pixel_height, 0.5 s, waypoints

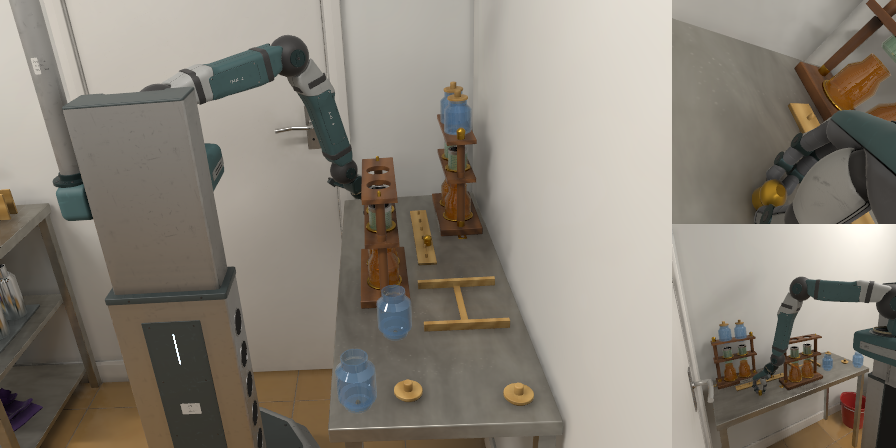R 56 824 1692, 0 100 0, 84 0 54, 20, tips 15 28 125, 24 64 125, 6 62 125. Base. Camera 847, -4 43 90, 100 9 0

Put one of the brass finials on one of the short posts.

R377220033500500500483t501509498i499495499m500498499 B500500500
